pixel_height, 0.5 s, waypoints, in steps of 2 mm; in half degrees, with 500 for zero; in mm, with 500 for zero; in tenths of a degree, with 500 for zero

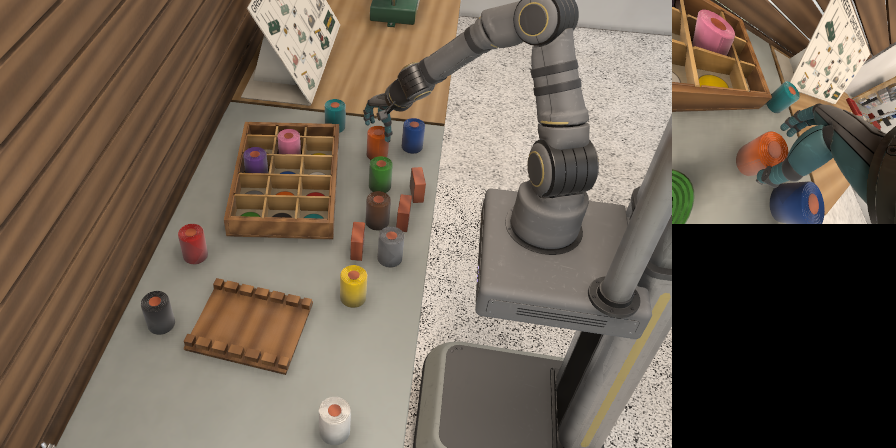R 101 998 1298, 0 100 0, -53 0 85, 63, tips 13 1 104, 18 77 106, 3 77 106. Base. Camera 1878, 0 71 70, 100 0 0

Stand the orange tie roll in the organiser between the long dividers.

R377134431500500500499t500502500i500499500m500499500 B500500500
